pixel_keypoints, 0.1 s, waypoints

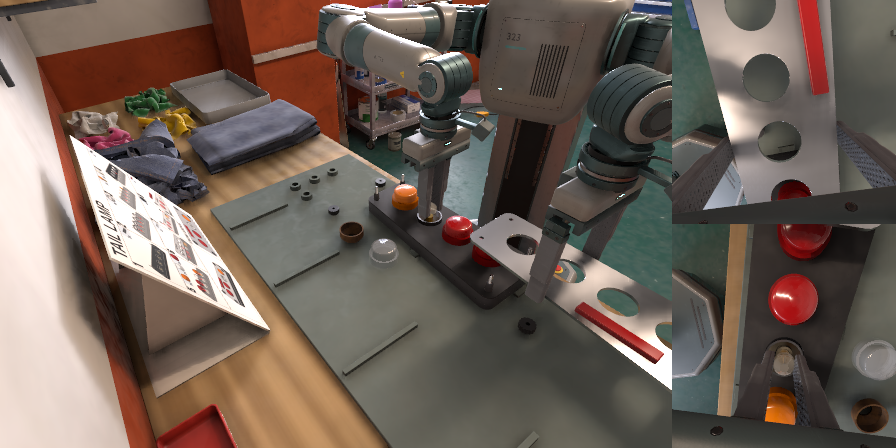R 193 -35 792, 7 78 62, -82 40 -41, 24. L 343 72 581, 7 78 62, -84 38 -38, 122. Base. Camera 546, -7 -78 -62

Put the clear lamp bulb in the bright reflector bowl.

R598398504599470502586481505 L753473500698600503752543497
